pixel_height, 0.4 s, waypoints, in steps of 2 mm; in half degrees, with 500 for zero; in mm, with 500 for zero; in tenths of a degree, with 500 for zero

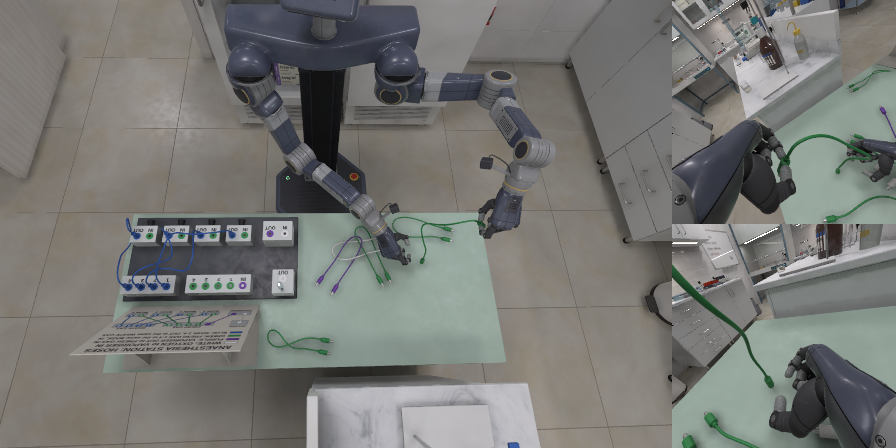R 305 1158 349, 79 61 2, 2 0 -100, 16, tips 17 25 107, 17 69 108, 6 44 74, -10 40 66, -21 39 59. L 437 893 344, -17 99 1, 8 0 100, 3, tips 18 -33 107, 19 -58 108, 6 -45 63, -10 -43 56, -22 -41 51. Base. Camera 1963, 4 93 36, 100 -4 0

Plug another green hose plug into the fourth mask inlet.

R409250403500500500499t500500500m500500500r500500499l500500500 L478226530501499499497t502482489i503517489m500501500r500500500l500500500 B500500500
